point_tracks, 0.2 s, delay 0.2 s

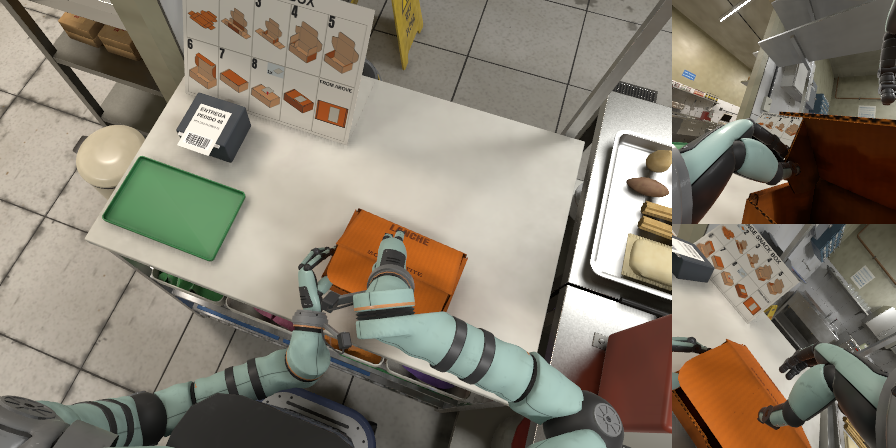R 84 66 811, 5 27 96, 26 -93 24, 50, tips 13 8 104, 18 71 105, 3 71 105. L -2 58 921, 60 -63 49, 61 76 23, 0, tips 15 -32 105, 18 -47 107, 3 -42 104. Base. Camera 978, -2 -38 -93
0: (389.8, 247.3, 0.696)
1: (380.3, 283.4, 0.803)
2: (390.4, 243.0, 0.820)
3: (0.013, 0.008, 0.104)
4: (0.018, 0.071, 0.105)
5: (0.003, 0.071, 0.105)
10: (292.9, 298.7, 0.863)
11: (337.1, 257.5, 0.924)
12: (330.6, 249.7, 0.919)
13: (0.015, -0.032, 0.105)
14: (0.018, -0.047, 0.107)
15: (0.003, -0.042, 0.104)
base: (0.000, 0.000, 0.000)

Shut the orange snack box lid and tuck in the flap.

0: (376.0, 246.4, 0.728)
1: (367.1, 286.0, 0.830)
2: (378.4, 247.3, 0.852)
3: (0.013, 0.007, 0.104)
10: (292.7, 298.6, 0.863)
11: (337.0, 257.6, 0.924)
12: (330.5, 249.7, 0.920)
13: (0.010, -0.041, 0.102)
14: (0.017, -0.037, 0.103)
15: (0.003, -0.043, 0.104)
